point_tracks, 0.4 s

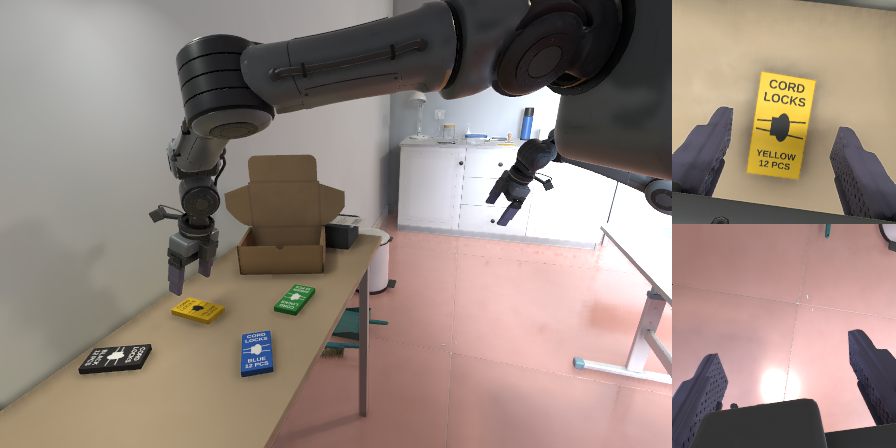R 505 -41 1144, -21 72 66, -3 -68 74, 94. L -320 121 803, -26 85 46, 41 -33 85, 74. Base. Camera 478, -2 -94 -35
0: (516.5, 179.1, 1.065)
1: (502.6, 222.0, 1.102)
2: (489.8, 198.4, 1.186)
10: (194.5, 232.4, 0.748)
11: (204.9, 268.6, 0.843)
12: (173.1, 288.3, 0.763)
base: (0.000, 0.000, 0.000)

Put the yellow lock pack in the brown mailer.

0: (516.5, 179.2, 1.065)
1: (502.5, 222.1, 1.102)
2: (489.7, 198.4, 1.186)
10: (197.3, 245.9, 0.760)
11: (206.0, 280.9, 0.851)
12: (177.6, 299.9, 0.778)
